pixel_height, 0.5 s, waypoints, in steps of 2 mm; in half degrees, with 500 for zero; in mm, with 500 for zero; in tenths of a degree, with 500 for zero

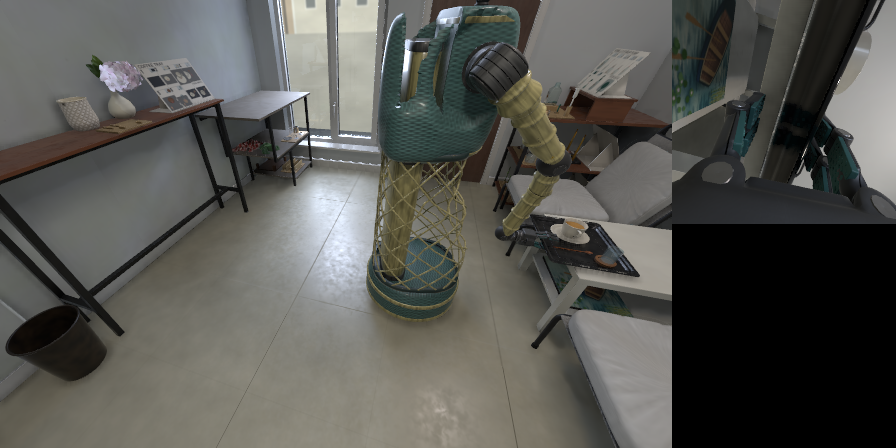R 1128 950 1077, 95 5 -30, 5 -100 -1, 56. Base. Camera 1409, -2 60 80, 100 3 0

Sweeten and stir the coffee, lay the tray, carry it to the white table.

R536238231500500500500 B500500500
